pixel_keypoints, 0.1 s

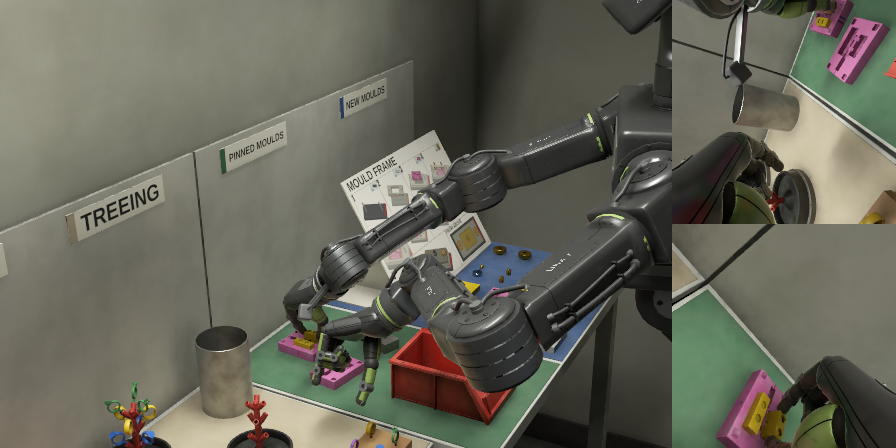R -47 202 1695, 16 76 63, -82 -25 51, 13, tips 15 27 124, 16 65 125, 7 45 63, -10 43 56, -22 42 51. L 5 250 1390, -29 96 -3, 76 22 -61, 50, tips 15 -2 125, 15 -91 125, 7 -44 74, -10 -40 66, -22 -39 59. Base. Camera 847, -4 -93 -37

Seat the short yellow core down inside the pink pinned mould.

R462592501479663503470657499t500510497i501491497m500500500r500499501l500500500 L525628501520751500485729500t500501500i500500500m500500500r500500500l500500500 B500500500
